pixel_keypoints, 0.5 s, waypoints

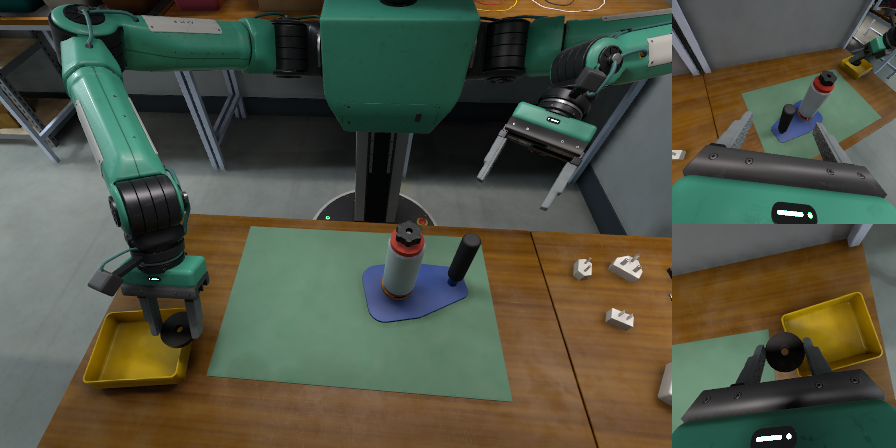R -252 163 561, -1 91 42, -100 -4 7, 55. L 277 -56 551, -49 87 6, -79 -47 39, 90. Base. Camera 621, -3 -62 -79

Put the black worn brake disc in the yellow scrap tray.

R279566525316663524278658522 L716342500 B500500500
